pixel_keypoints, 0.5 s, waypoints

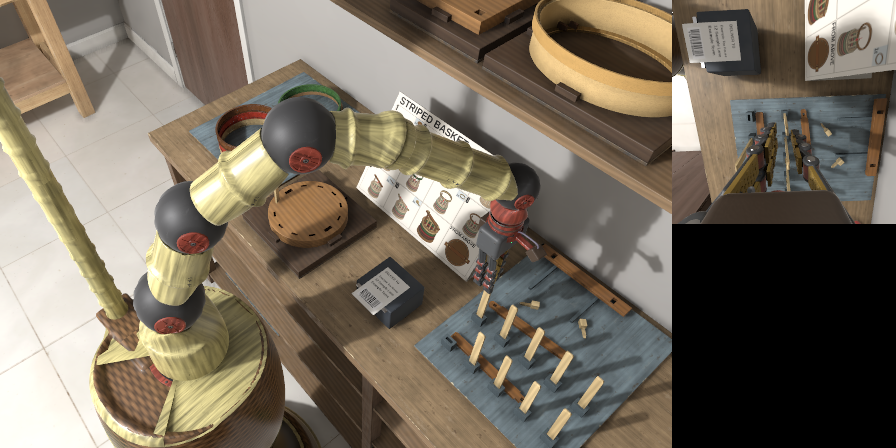R 325 112 1242, 4 64 76, 77 -50 39, 22. Base. Camera 1223, -3 -64 -77

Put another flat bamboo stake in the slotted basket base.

R659543525643601524656586523
